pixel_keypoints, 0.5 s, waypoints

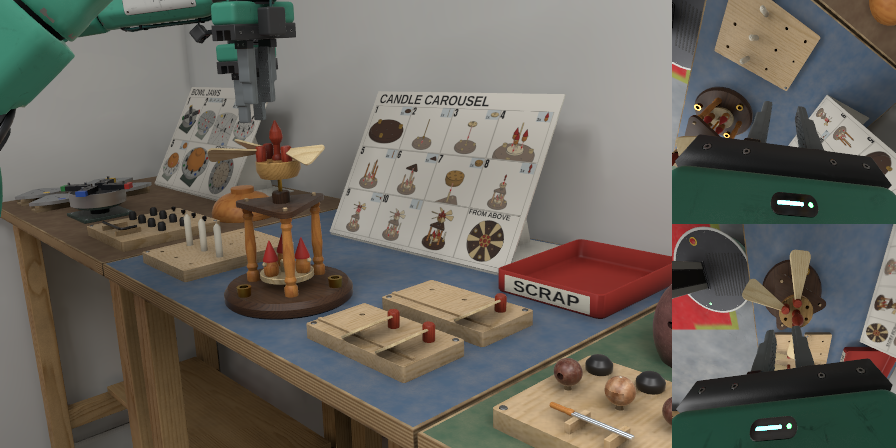R -106 -179 981, 4 96 26, 66 -22 72, 22. L -146 -191 1245, 6 97 24, 52 -24 82, 32. Base. Camera 362, -6 -97 -24

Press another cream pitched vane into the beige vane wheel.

R453227392458378386460372401 L411229499426333499408338499 B500500500
